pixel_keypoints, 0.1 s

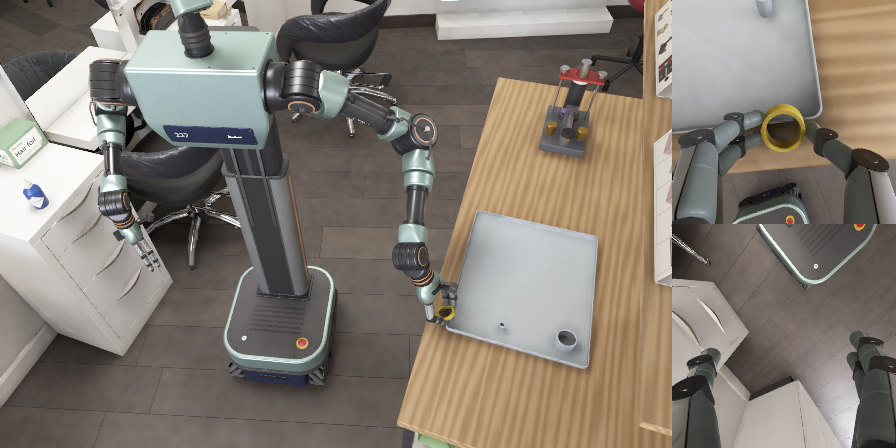R -621 90 1689, 6 64 77, 68 54 -50, 126, tips 0 -75 146, 12 74 147, -12 74 147. L 296 238 1429, 48 67 56, -48 74 -47, 39, tips 0 28 146, 12 -28 146, -12 -28 146. Base. Camera 2129, -6 -64 -77

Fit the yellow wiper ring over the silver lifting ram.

R293505500t500500500i500500500m500500500 L592586492605637494612615492t500499500i500501500m500500501 B500500500
